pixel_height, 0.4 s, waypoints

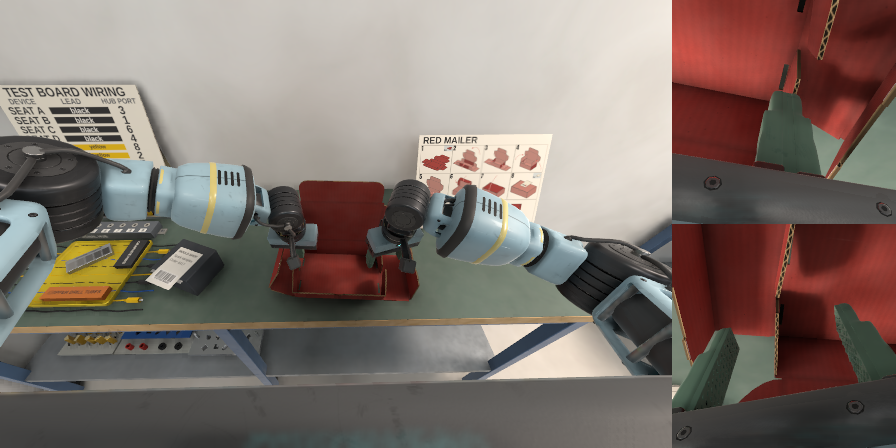R 124 482 362, -3 99 17, -96 2 -29, 72. L -99 515 405, 2 97 23, -100 1 6, 0. Base. Head -1 45. Camera 588, 0 71 71, 100 0 0

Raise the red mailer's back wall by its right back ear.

R385261109487442493500 L299254063499500500500 B500500500 E499500
